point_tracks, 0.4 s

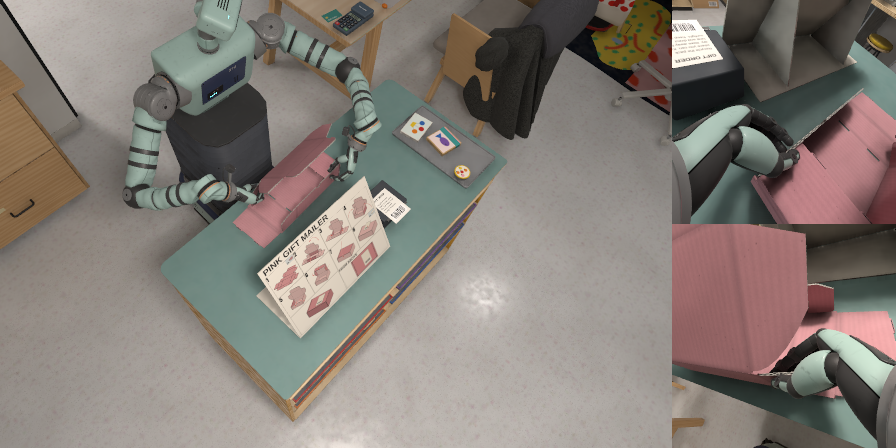R -255 -123 1580, 33 -46 82, 68 72 14, 0, tips 10 34 104, 18 40 104, 4 49 105. L -16 -176 1603, -85 31 41, -37 -93 -5, 7, tips 16 -34 102, 17 -54 104, 3 -54 104. Base. Camera 2239, 5 -46 -89
0: (240.7, 201.4, 1.482)
1: (256.4, 183.8, 1.579)
2: (260.5, 188.2, 1.582)
3: (0.010, 0.034, 0.104)
4: (0.018, 0.040, 0.104)
5: (0.004, 0.049, 0.105)
10: (361.3, 157.8, 1.553)
11: (328.7, 167.2, 1.602)
12: (331.6, 174.8, 1.603)
13: (0.016, -0.034, 0.102)
14: (0.017, -0.054, 0.104)
15: (0.003, -0.054, 0.104)
base: (0.000, 0.000, 0.000)

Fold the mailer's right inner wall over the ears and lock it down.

0: (241.3, 201.7, 1.482)
1: (256.6, 183.9, 1.579)
2: (260.8, 188.4, 1.582)
3: (0.027, 0.070, 0.080)
4: (0.016, 0.025, 0.096)
5: (0.005, 0.032, 0.095)
10: (360.9, 157.9, 1.554)
11: (328.1, 166.6, 1.604)
12: (331.6, 175.7, 1.605)
13: (0.013, -0.028, 0.104)
14: (0.018, -0.057, 0.105)
15: (0.003, -0.052, 0.104)
